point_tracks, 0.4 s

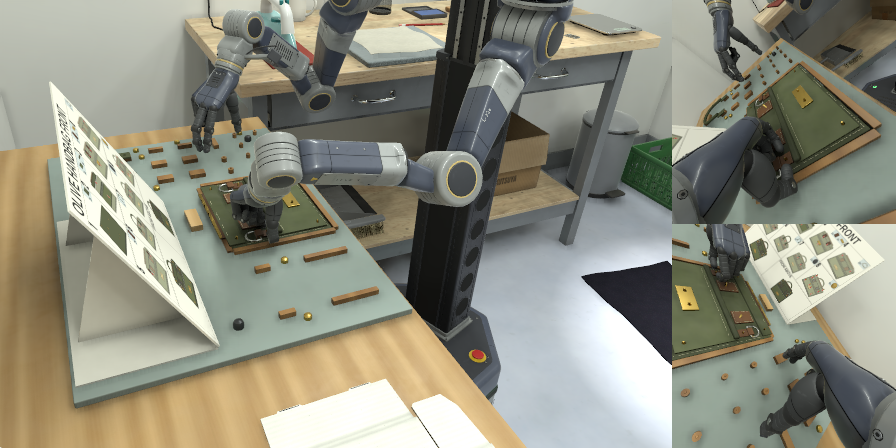R -247 -188 1303, -3 84 55, -51 46 -73, 96, tips 15 -10 124, 24 104 125, 6 104 125, -10 41 66, -21 39 59. L -127 19 1097, -4 83 55, 42 51 -75, 10, tips 18 -29 107, 17 -65 108, 7 -43 74, -10 -40 66, -21 -39 60. Base. Camera 640, 4 -84 -55
0: (215.9, 81.7, 1.238)
1: (237.1, 126.3, 1.345)
2: (201.9, 145.2, 1.261)
3: (0.015, -0.010, 0.124)
4: (0.024, 0.104, 0.125)
5: (0.006, 0.104, 0.125)
6: (-0.010, 0.041, 0.066)
7: (-0.021, 0.039, 0.059)
10: (262.7, 175.1, 1.031)
11: (267.5, 237.6, 1.086)
12: (262.0, 228.9, 1.108)
13: (0.018, -0.029, 0.107)
14: (0.017, -0.065, 0.108)
15: (0.007, -0.043, 0.074)
16: (-0.010, -0.040, 0.066)
17: (-0.021, -0.039, 0.060)
base: (0.000, 0.000, 0.000)

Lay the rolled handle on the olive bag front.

0: (178.8, 87.9, 1.212)
1: (197.2, 135.5, 1.308)
2: (172.0, 149.4, 1.249)
3: (0.015, 0.011, 0.124)
4: (0.024, 0.079, 0.125)
5: (0.006, 0.083, 0.125)
6: (-0.010, 0.041, 0.065)
10: (268.0, 166.5, 1.017)
11: (273.3, 230.3, 1.072)
12: (266.4, 221.7, 1.094)
